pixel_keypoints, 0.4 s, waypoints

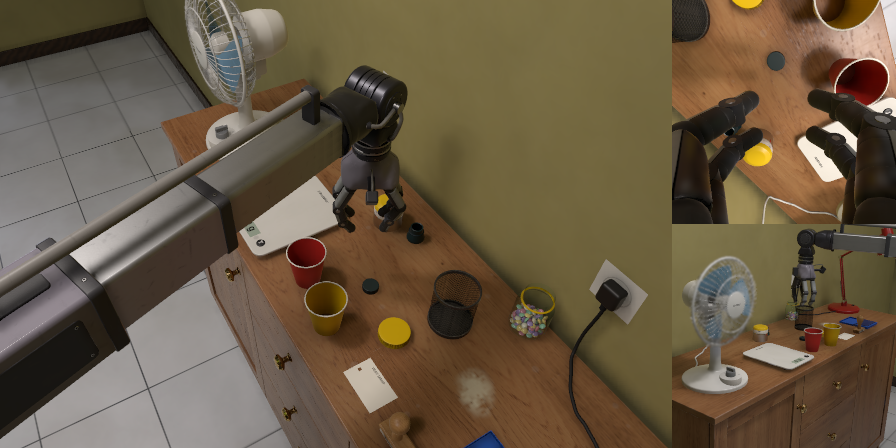R 53 -11 969, 0 69 73, -100 1 -1, 40, tips 18 -28 147, 18 28 147, -18 28 147, -18 -28 147. Camera 868, 0 -69 -73

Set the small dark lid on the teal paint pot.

R538413497551492497519492497i500500500m500500500r500500500
